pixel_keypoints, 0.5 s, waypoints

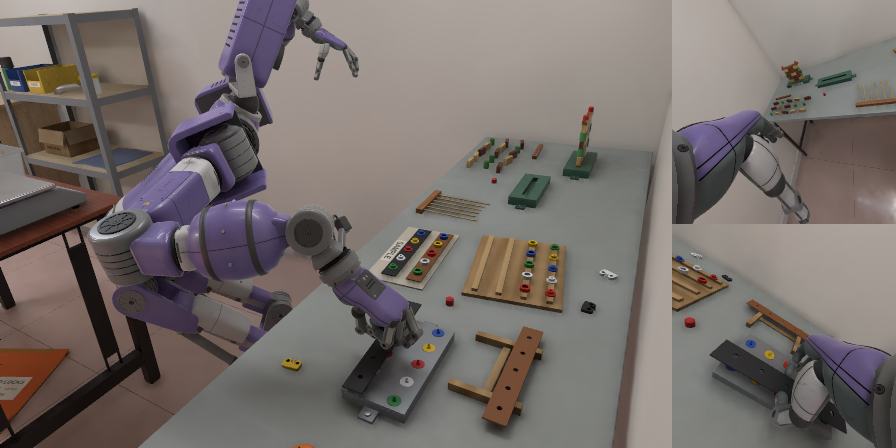R 80 188 771, 10 86 49, 85 18 -49, 16, tips 17 25 107, 18 67 108, 6 45 63, -10 43 55. L 0 -453 1489, 6 90 43, -99 11 -9, 96, tips 15 12 123, 21 -106 124, 4 -106 125, -13 -107 122. Camera 541, -6 -90 -43

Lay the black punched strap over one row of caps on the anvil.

R546595513543684504555689513t500503498i501495498m500500500r500499501 L496213500480279500518274500
